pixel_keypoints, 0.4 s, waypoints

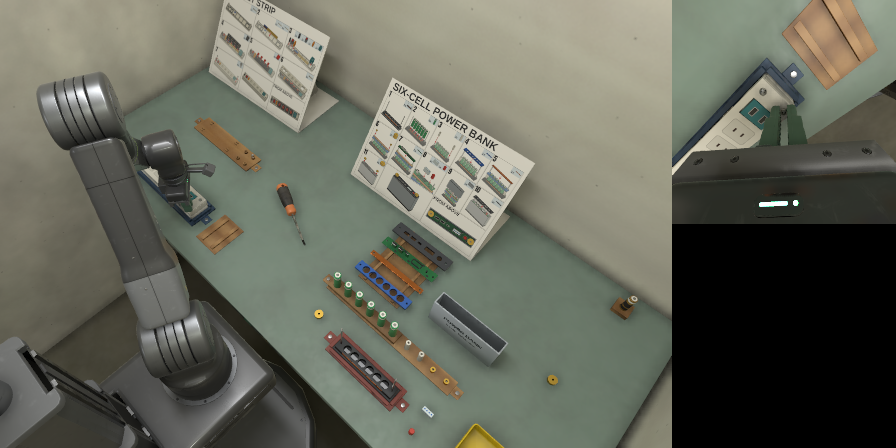R -393 -50 1303, 0 54 84, 14 83 -54, 8. Base. Camera 1944, 1 -54 -84

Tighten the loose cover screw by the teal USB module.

R341434507356471504350478509 B500500500
